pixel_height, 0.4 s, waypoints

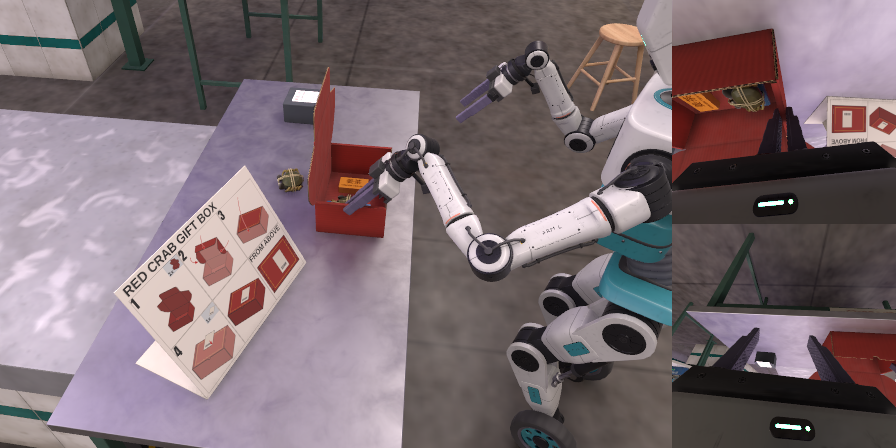R 391 823 1387, -62 76 19, -30 0 -95, 90. L 36 884 1002, -63 77 8, -14 0 -99, 9. Base. Camera 981, 0 69 73, 100 0 0

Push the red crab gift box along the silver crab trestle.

R462108159500500500500 L355176099501501500497 B500500500
